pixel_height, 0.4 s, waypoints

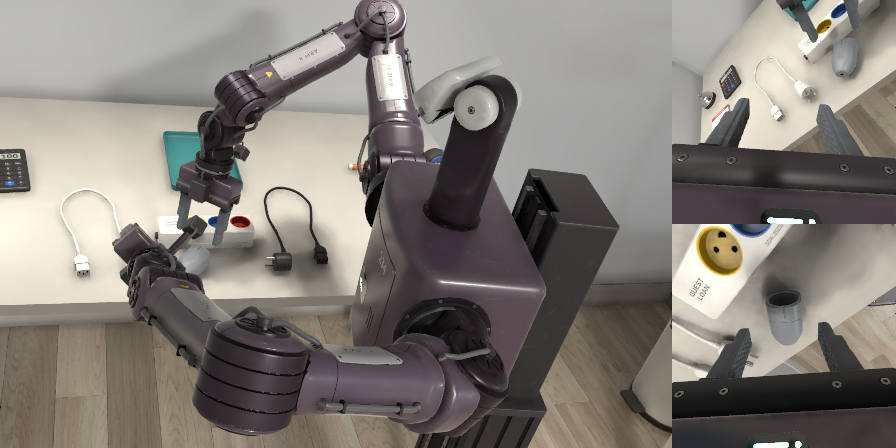R -97 868 1166, -8 98 -16, 90 0 -43, 69. L -163 776 972, -23 44 87, 73 67 -15, 69. Camera 957, 11 57 82, 98 -19 0

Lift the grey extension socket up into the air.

R199229089 L153250160516521573501
